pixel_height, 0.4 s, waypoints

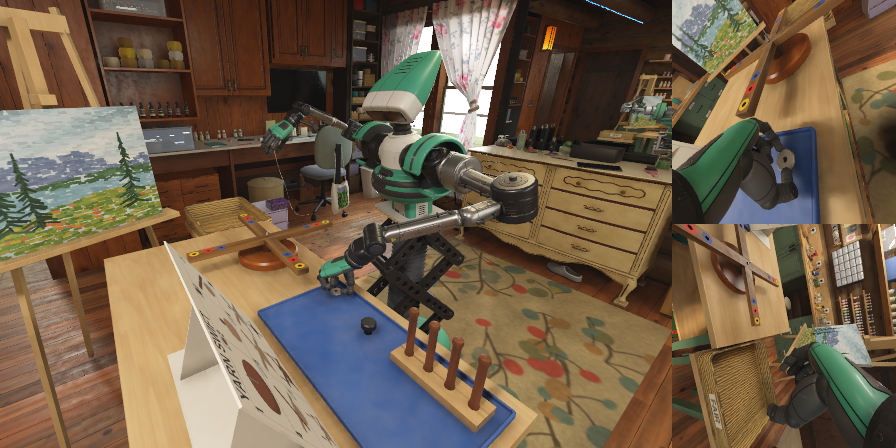R -266 257 1406, -47 87 19, -38 -1 -93, 53, tips 15 13 124, 21 80 126, 4 81 125, -12 81 122, -27 83 109. L 4 526 751, -2 100 -1, 90 1 -43, 15, tips 17 -26 106, 17 -68 108, 6 -44 64, -10 -42 57, -22 -41 52. Base. Camera 536, 0 39 92, 100 -1 0

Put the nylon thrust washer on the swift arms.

R273151279500500500501t500500499m500500500r500500500l500499500 L332280050494501520496t500498499i500504498m500500500r500500500l500500500 B500500500
